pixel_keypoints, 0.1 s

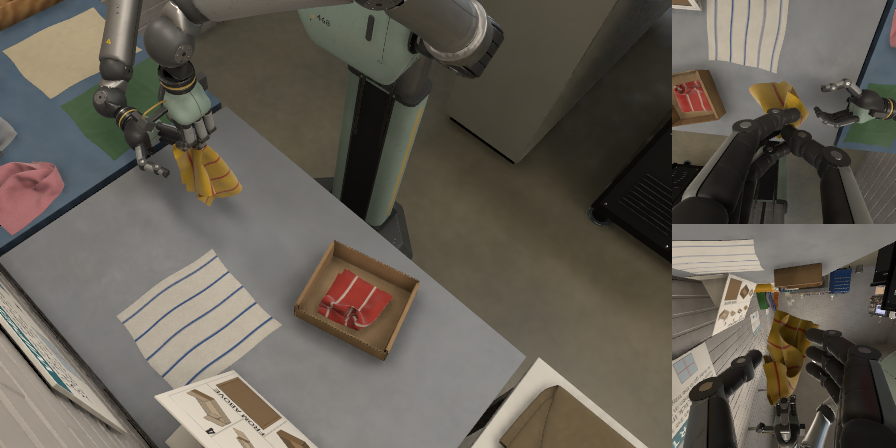R -366 -141 1247, 74 64 -22, 66 -61 43, 50, tips 0 -35 145, 23 33 147, 0 33 147, -23 33 147. L -276 -163 1042, -8 51 86, -76 -59 28, 0, tips 0 6 143, 23 8 143, 0 -10 148, -23 4 143. Base. Camera 1202, 8 -50 -86

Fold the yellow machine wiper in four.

R306360501327422499353393501t500500500i500500500m500500500r500501500 L346305498352366499359376498t500490494i500500500m500513494r500500500 B500500500
